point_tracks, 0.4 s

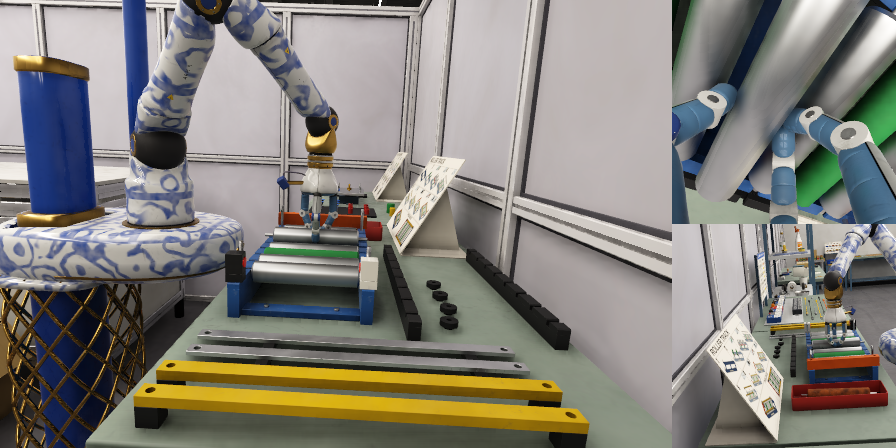R -44 17 947, -5 98 20, 3 -19 98, 25, tips 0 -46 148, 6 4 147, -7 4 146. Base. Camera 286, 4 -98 -19
0: (318.5, 179.4, 0.924)
1: (315.5, 232.5, 0.925)
2: (316.9, 228.4, 0.969)
3: (0.000, -0.046, 0.148)
4: (0.006, 0.004, 0.147)
5: (-0.007, 0.004, 0.146)
base: (0.000, 0.000, 0.000)

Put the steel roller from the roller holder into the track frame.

0: (318.2, 184.3, 0.926)
1: (315.5, 236.5, 0.934)
2: (316.5, 233.7, 0.964)
3: (0.000, -0.026, 0.145)
4: (-0.001, -0.008, 0.140)
5: (0.001, -0.008, 0.139)
